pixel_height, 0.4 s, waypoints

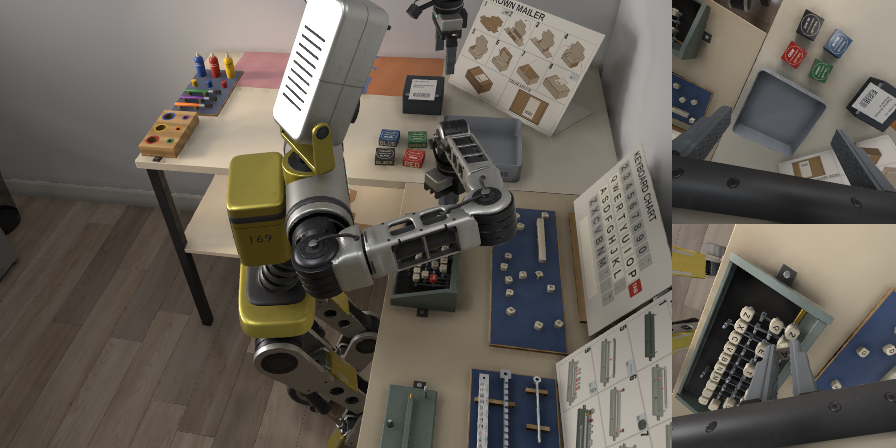R 196 956 1038, 1 100 0, 85 -1 53, 14. L 215 735 1344, 0 100 0, -7 0 100, 110. Base. Camera 1051, -5 69 72, 100 7 0

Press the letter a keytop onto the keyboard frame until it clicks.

R433208085499420500486 L444056316 B500500500
